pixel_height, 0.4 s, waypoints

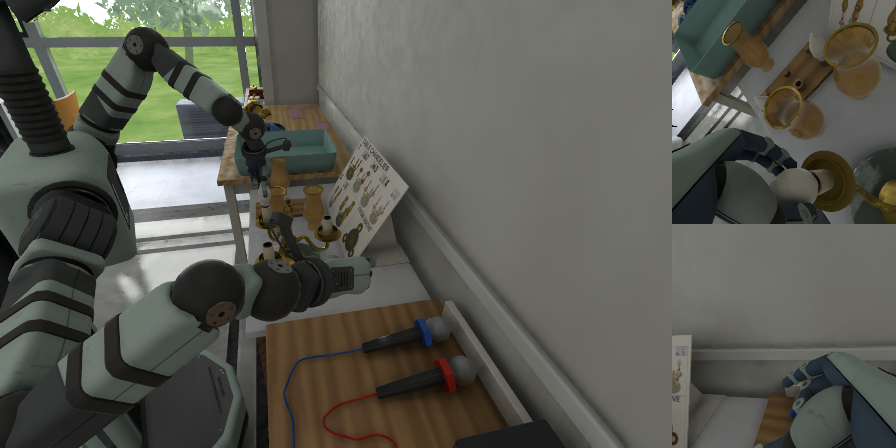R 24 360 423, 0 57 82, 100 -1 0, 47, tips 12 -1 104, 12 79 105, 5 37 62, -9 34 55. L -203 444 834, 11 93 -36, 27 -37 -89, 32, tips 12 -16 104, 20 -60 105, 5 -61 105, -8 -34 54. Base. Camera 648, 1 55 83, 100 -1 0

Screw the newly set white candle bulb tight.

R347263287500500500499t500499500i500500500m500500500 L264191204500586500484t501487498i499507499m500507498r500500497 B500500500
